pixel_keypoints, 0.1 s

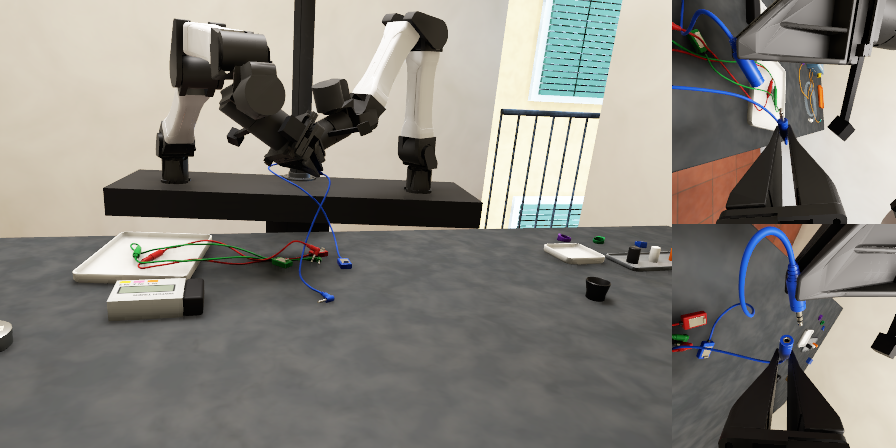R -36 -93 839, 73 51 45, 45 -86 24, 10. L -88 -114 889, -68 48 -55, -30 -87 -38, 7. Camera 1109, 5 -96 -28

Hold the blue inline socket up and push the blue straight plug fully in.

R417355487478409490481393488 L496368498448397500452412497
